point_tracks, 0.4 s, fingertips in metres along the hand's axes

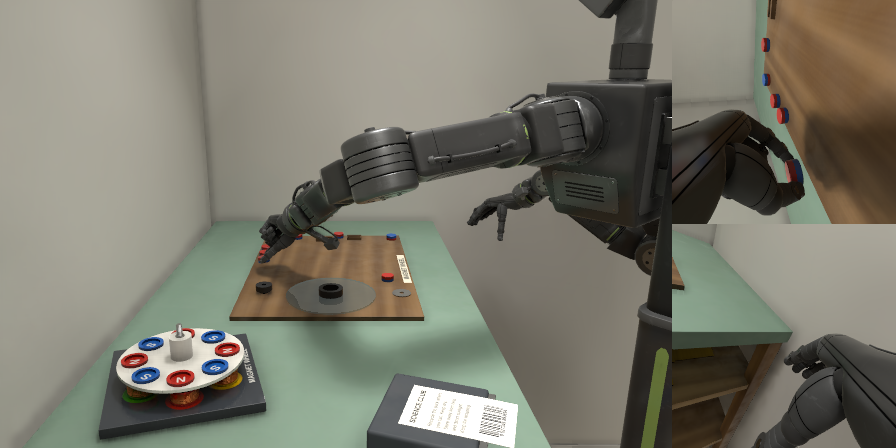R 391 14 1465, -35 91 23, -58 -40 71, 81, tips 13 -10 103, 18 89 104, 3 90 105, -11 90 102, -24 88 86. L -149 68 1177, -68 72 15, 8 27 -96, 9, tips 12 -25 104, 16 -56 105, 5 -37 55, -8 -34 50, -18 -33 45. Base. Camera 430, -1 -96 -27
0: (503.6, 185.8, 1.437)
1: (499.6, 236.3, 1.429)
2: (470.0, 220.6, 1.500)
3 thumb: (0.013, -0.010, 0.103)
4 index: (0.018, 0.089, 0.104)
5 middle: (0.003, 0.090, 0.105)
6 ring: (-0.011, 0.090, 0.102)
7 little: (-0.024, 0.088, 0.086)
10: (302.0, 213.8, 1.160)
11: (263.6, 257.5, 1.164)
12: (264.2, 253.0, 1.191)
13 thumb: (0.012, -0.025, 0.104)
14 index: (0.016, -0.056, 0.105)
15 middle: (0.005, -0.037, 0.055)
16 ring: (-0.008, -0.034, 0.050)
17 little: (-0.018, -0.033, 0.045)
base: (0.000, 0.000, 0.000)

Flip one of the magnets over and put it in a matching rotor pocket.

10: (302.0, 199.4, 1.161)
11: (280.9, 252.2, 1.177)
12: (281.1, 249.3, 1.197)
13 thumb: (0.015, -0.042, 0.098)
14 index: (0.016, -0.037, 0.099)
15 middle: (0.005, -0.038, 0.053)
16 ring: (-0.009, -0.035, 0.047)
17 little: (-0.018, -0.034, 0.043)
